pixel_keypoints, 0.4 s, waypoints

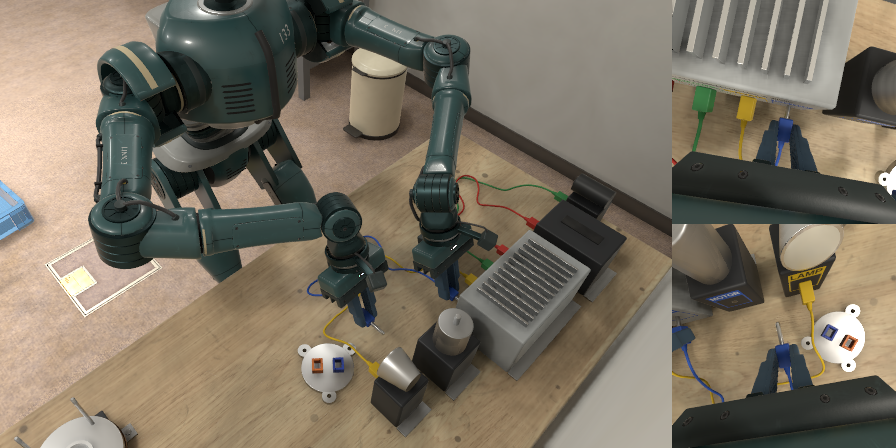R 50 156 926, 23 80 56, -72 52 -46, 17. L 208 119 991, 21 81 54, -72 50 -47, 17. Base. Camera 1653, 2 -66 -75

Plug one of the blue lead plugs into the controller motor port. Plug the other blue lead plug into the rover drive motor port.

R513556500532629496525639504 L610523494613606498620596490 B500500500
